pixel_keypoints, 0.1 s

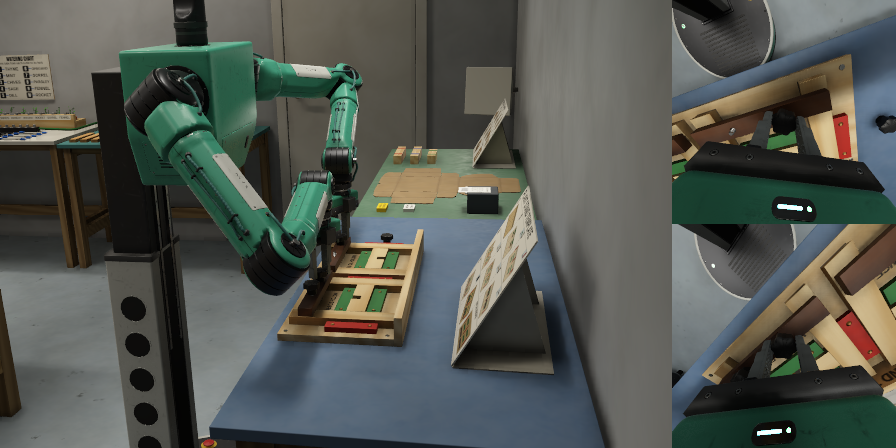R -39 112 1736, 4 96 28, 69 -23 68, 34. L 12 32 1995, 3 96 29, 63 -24 73, 34. Base. Camera 681, -3 -96 -29

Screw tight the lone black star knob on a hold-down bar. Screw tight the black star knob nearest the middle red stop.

R481497500473574497493563503 L502453500512511502495521497 B500500500
